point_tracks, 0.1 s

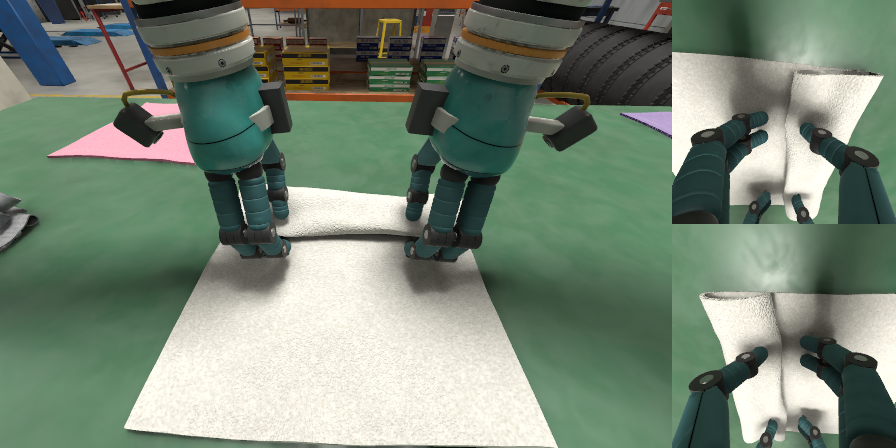R 88 3 270, -10 69 71, -1 72 -70, 35, tips 0 -27 146, 12 25 147, -12 25 146. L -64 1 271, 11 70 71, 4 -72 70, 34, tips 0 26 145, 12 -25 147, -12 -25 146. Base. Head 0 43. Camera 1038, 0 -73 -68
0: (476.0, 110.0, 0.184)
1: (413.9, 207.8, 0.289)
2: (425.4, 246.1, 0.251)
3: (0.000, -0.027, 0.146)
4: (0.012, 0.025, 0.147)
5: (-0.012, 0.025, 0.146)
10: (227.9, 107.7, 0.186)
11: (279.0, 206.3, 0.290)
12: (268.6, 243.6, 0.252)
13: (0.000, 0.026, 0.145)
14: (0.012, -0.025, 0.147)
15: (-0.012, -0.025, 0.146)
base: (0.000, 0.000, 0.000)
head: (0.000, 0.749)

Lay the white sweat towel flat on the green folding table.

0: (474.9, 109.8, 0.184)
1: (414.7, 211.1, 0.286)
2: (426.9, 248.8, 0.247)
3: (0.000, -0.026, 0.145)
5: (-0.012, 0.026, 0.146)
10: (229.5, 107.0, 0.186)
11: (278.6, 208.7, 0.288)
12: (267.7, 245.7, 0.249)
14: (0.012, -0.026, 0.147)
